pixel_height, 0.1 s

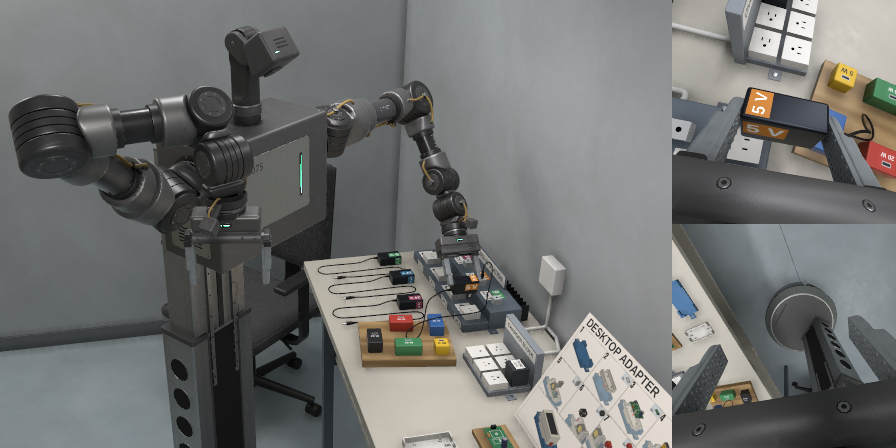R -171 645 1136, 0 100 0, -100 0 -5, 110. L 355 1028 1803, 15 72 -68, -97 -1 -22, 69. Base. Camera 1179, 1 43 90, 100 -1 0

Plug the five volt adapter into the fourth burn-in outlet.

R229275534500500500500 L463284124484501496490 B500500500
